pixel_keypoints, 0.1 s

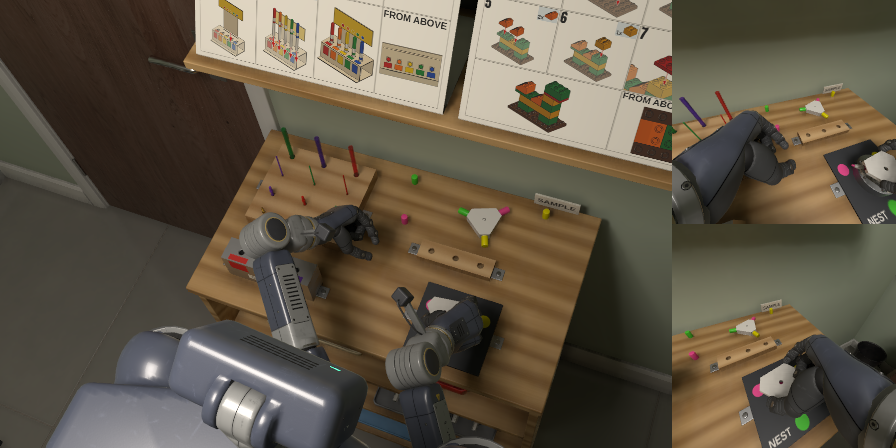R 202 155 1467, -9 -4 100, 93 -37 6, 38, tips 15 10 124, 15 83 126, 7 44 70, -10 40 63, -21 40 57. L 64 42 1516, 63 56 53, -39 83 -41, 9, tips 15 -30 124, 15 -64 126, 6 -43 74, -10 -41 66, -21 -39 59. Base. Camera 1445, -14 -49 -86

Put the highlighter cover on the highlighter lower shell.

R629649503602638504629624502t500503500i500498500m500500500r500500500l500500500 L492478500531540501536525499t500501500i500500500m500500499r500500500l499500500
